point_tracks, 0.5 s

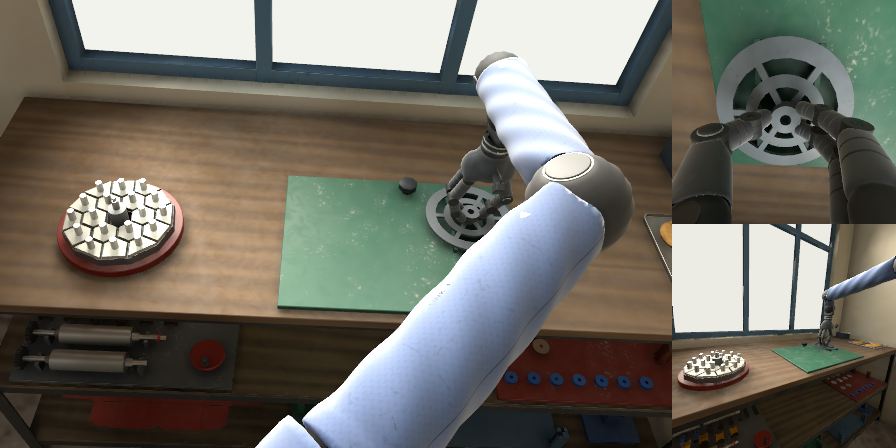R 302 -31 1314, -8 66 74, -100 -6 -6, 29, tips 0 -27 177, 15 24 178, -15 25 179. Base. Camera 986, 7 -67 -74
0: (486.2, 169.4, 1.225)
1: (482.6, 209.7, 1.316)
2: (460.6, 208.4, 1.313)
3: (0.000, -0.027, 0.177)
4: (0.015, 0.024, 0.178)
5: (-0.015, 0.025, 0.179)
base: (0.000, 0.000, 0.000)

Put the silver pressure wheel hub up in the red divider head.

0: (488.1, 148.9, 1.183)
1: (480.7, 191.7, 1.273)
2: (465.2, 190.8, 1.271)
3: (0.000, -0.006, 0.169)
4: (0.015, 0.010, 0.173)
5: (-0.015, 0.009, 0.173)
